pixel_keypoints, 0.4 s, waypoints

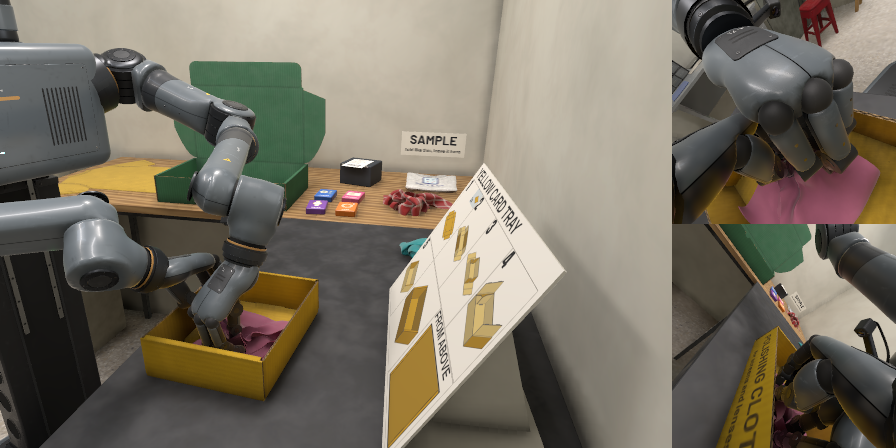R -200 138 748, 40 80 45, 38 -59 71, 0, tips 16 40 123, 24 54 125, 6 54 125, -13 48 121. L -167 181 707, 14 86 50, 67 -45 59, 0, tips 16 -37 125, 24 -53 126, 6 -52 126, -13 -47 121. Base. Camera 444, 1 -93 -35

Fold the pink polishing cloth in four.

R342538501376631501383618502t502508497i499494498m500497498r500500500 L377582501402666503392678502t502483494i499511496m500507497r500500500 B500500500
